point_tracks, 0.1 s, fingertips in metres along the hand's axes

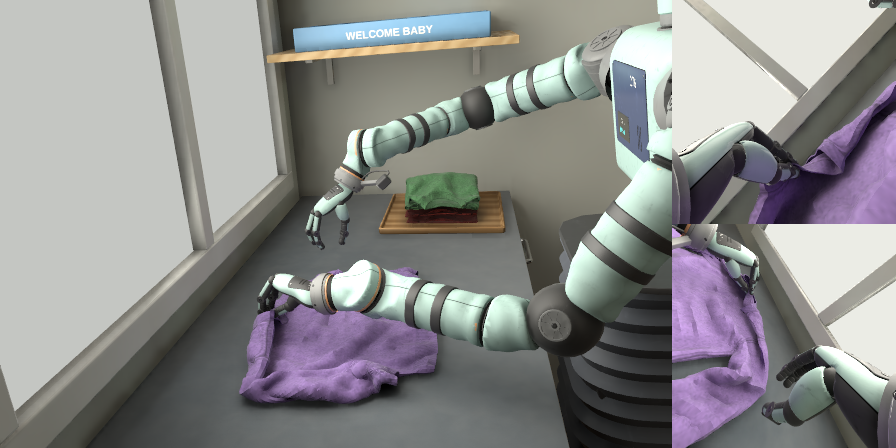R -9 35 1216, 8 94 32, -94 18 -28, 31, tips 13 18 105, 18 61 105, 3 62 105. L -116 151 1016, -56 68 48, 75 66 -6, 0, tips 14 -34 105, 18 -40 105, 4 -37 105. Base. Camera 1290, -9 -94 -32
0: (325.2, 183.3, 1.177)
1: (342.2, 238.1, 1.223)
2: (318.3, 242.8, 1.209)
3 thumb: (0.013, 0.018, 0.105)
4 index: (0.018, 0.061, 0.105)
5 middle: (0.003, 0.062, 0.105)
10: (304.4, 266.5, 0.958)
11: (271.1, 315.9, 1.015)
12: (262.3, 308.0, 1.016)
13 thumb: (0.014, -0.034, 0.105)
14 index: (0.018, -0.040, 0.105)
15 middle: (0.004, -0.037, 0.105)
base: (0.000, 0.000, 0.000)

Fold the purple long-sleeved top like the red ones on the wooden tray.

0: (325.2, 183.3, 1.177)
1: (342.3, 238.1, 1.223)
2: (318.2, 242.8, 1.209)
3 thumb: (0.013, 0.017, 0.105)
4 index: (0.018, 0.062, 0.106)
10: (295.2, 261.4, 0.959)
11: (265.3, 313.0, 1.016)
12: (256.0, 305.2, 1.017)
13 thumb: (0.015, -0.058, 0.095)
14 index: (0.016, -0.026, 0.098)
15 middle: (0.004, -0.031, 0.101)
